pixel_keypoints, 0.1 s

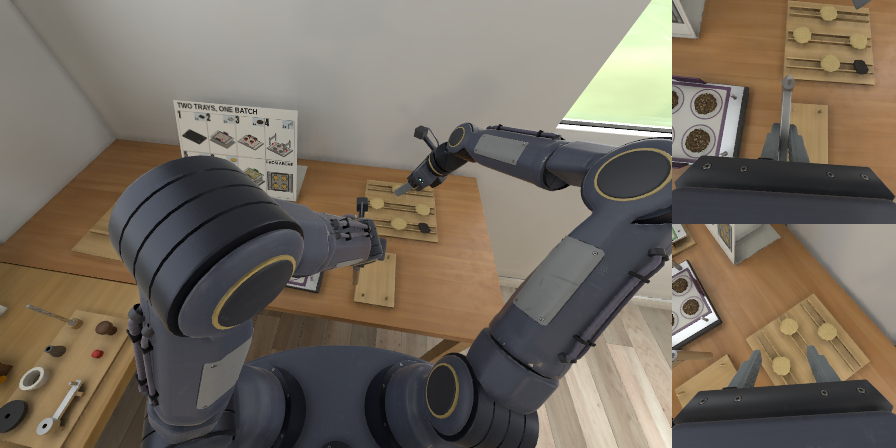R 201 -114 762, -38 27 88, 64 -62 46, 65. L 62 65 684, 9 15 99, 98 15 -11, 11. Base. Camera 718, 0 -60 -80

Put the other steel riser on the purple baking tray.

R598411500 L501524512509530511501529509 B500500500
